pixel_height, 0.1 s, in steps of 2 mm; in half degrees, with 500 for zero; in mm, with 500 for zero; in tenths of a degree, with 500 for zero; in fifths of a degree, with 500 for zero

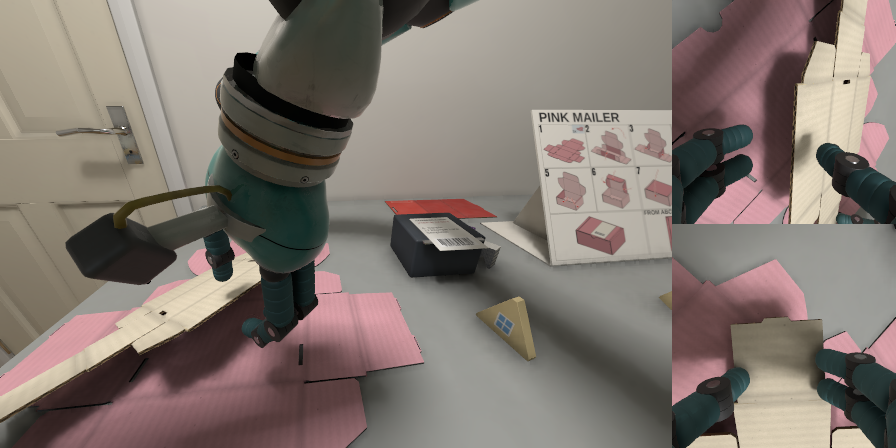R -83 186 370, 32 92 -22, 75 -39 -53, 46, tips 0 -33 145, 12 30 146, -12 31 146. L -87 146 163, -39 88 27, -72 -47 51, 44, tips 0 31 146, 12 -29 147, -12 -29 147. Base. Head -45 25. Camera 1048, 0 42 91, 100 0 0

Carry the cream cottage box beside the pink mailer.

R290229431500500500485t500514497i500489497m500489498 L240291450500500500501t500500500i500500500m500500500 B500500500
